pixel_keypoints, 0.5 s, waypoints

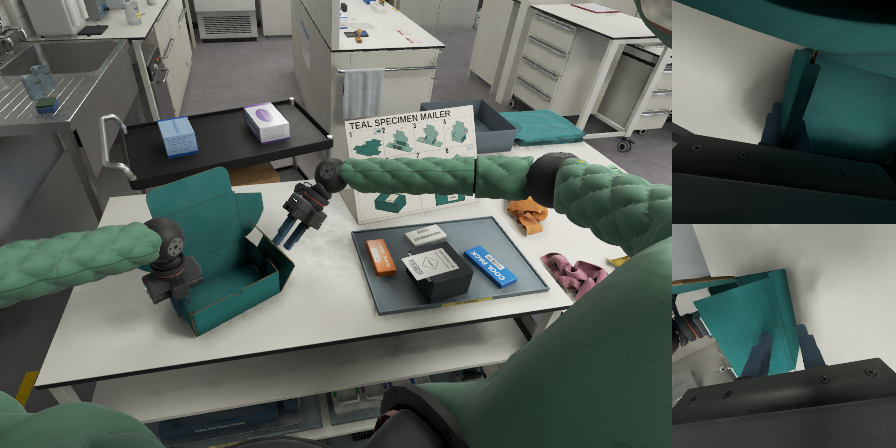R -133 47 1052, -59 80 5, 51 33 79, 34. L -349 193 951, -2 78 63, 78 -38 50, 9. Base. Camera 774, 2 -78 -62

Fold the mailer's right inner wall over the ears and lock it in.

R462477479421527465445543496 L335570502352622500343628503
